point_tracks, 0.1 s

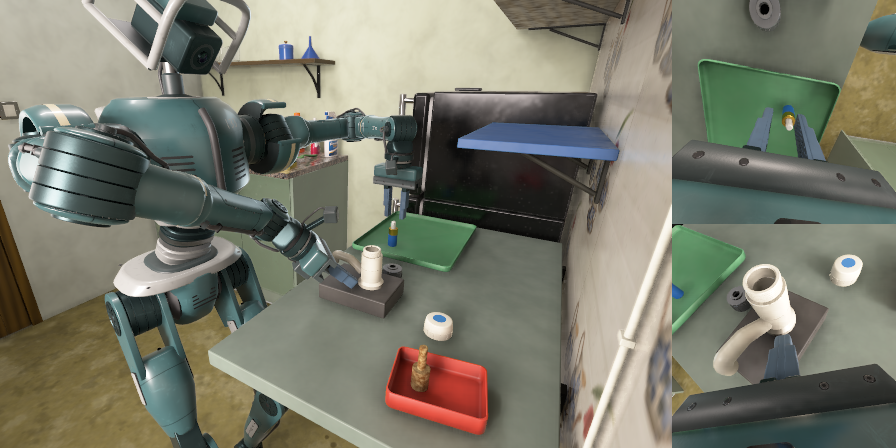R 28 113 705, 71 58 40, 23 34 -91, 0. L 152 -29 904, 0 94 35, -83 -20 52, 30. Base. Camera 1308, 0 -93 -36
0: (303.9, 246.3, 0.657)
1: (347.4, 276.9, 0.714)
2: (350.1, 281.8, 0.696)
10: (397.3, 165.2, 0.862)
11: (385.4, 209.9, 0.917)
12: (403.4, 213.5, 0.891)
base: (0.000, 0.000, 0.000)

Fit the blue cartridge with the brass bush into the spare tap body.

0: (304.8, 252.5, 0.661)
1: (346.5, 283.9, 0.719)
2: (349.1, 289.1, 0.700)
10: (397.4, 165.6, 0.892)
11: (385.7, 208.8, 0.948)
12: (403.2, 212.3, 0.921)
